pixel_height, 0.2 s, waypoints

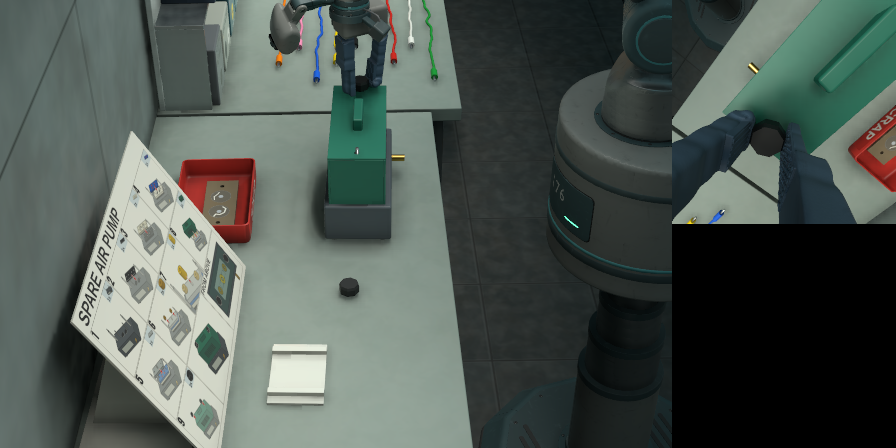R 4 969 1675, 1 100 0, -91 0 -42, 29. Camera 1146, -1 60 80, 100 2 0

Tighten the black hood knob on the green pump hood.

R350082177501562501472
